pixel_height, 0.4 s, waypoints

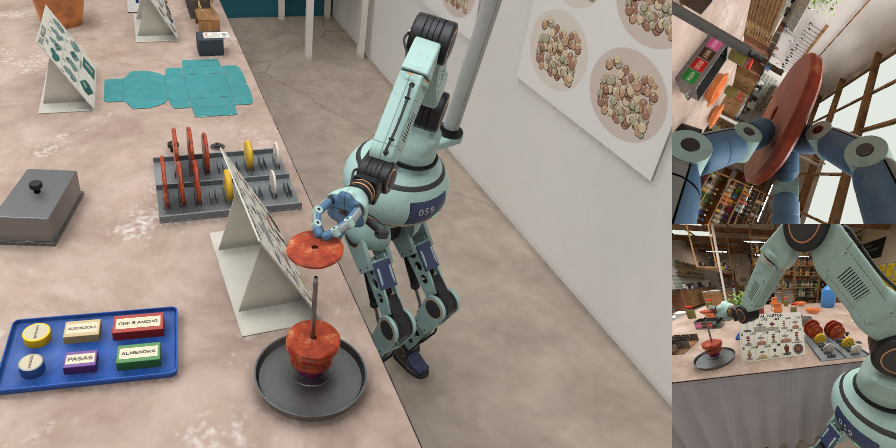R 20 742 1039, -46 7 -89, -4 -100 -6, 6, tips 0 -15 147, 7 5 145, -7 5 145. Base. Camera 1060, 3 56 82, 100 -6 0

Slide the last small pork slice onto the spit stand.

R324254306488494506494t500510496i495494496m507494496
